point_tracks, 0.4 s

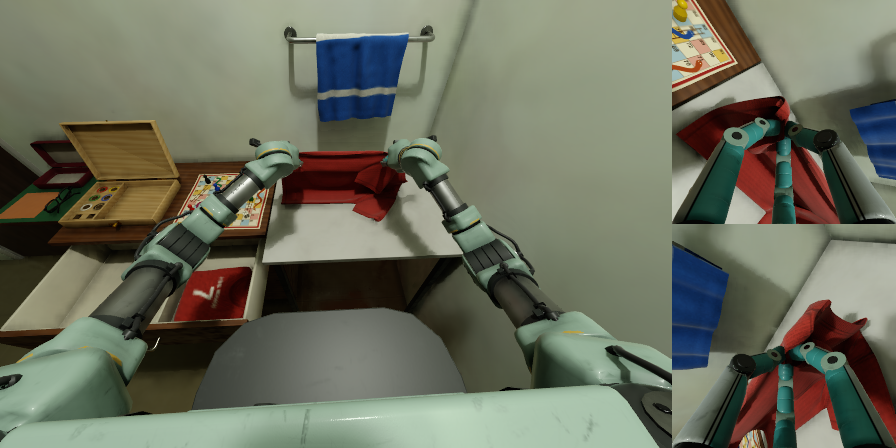R 191 -234 758, -5 -34 94, 3 94 34, 3, tips 0 -4 146, 9 8 146, -9 8 145. L -156 -229 756, -4 -34 94, -3 -94 -34, 4, tips 0 6 147, 9 -6 146, -10 -7 147. Base. Head -3 50. Camera 803, 0 -64 -77
0: (403.3, 155.8, 0.645)
1: (391.5, 150.3, 0.754)
2: (391.1, 157.4, 0.762)
3: (0.000, -0.004, 0.146)
4: (0.009, 0.008, 0.146)
5: (-0.009, 0.008, 0.145)
10: (282.4, 157.4, 0.644)
11: (288.3, 151.5, 0.752)
12: (289.0, 158.8, 0.760)
13: (0.000, 0.006, 0.147)
14: (0.009, -0.006, 0.146)
15: (-0.010, -0.007, 0.147)
base: (0.000, 0.000, 0.000)
head: (-0.052, 0.874)

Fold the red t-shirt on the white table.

0: (404.3, 163.6, 0.641)
1: (392.9, 149.6, 0.741)
2: (391.6, 169.6, 0.764)
3: (0.000, 0.030, 0.119)
4: (-0.028, -0.016, 0.108)
5: (0.026, -0.015, 0.110)
10: (282.6, 163.7, 0.641)
11: (287.6, 149.1, 0.741)
12: (289.7, 170.0, 0.765)
13: (0.000, -0.029, 0.120)
14: (-0.029, 0.017, 0.108)
15: (0.029, 0.017, 0.108)
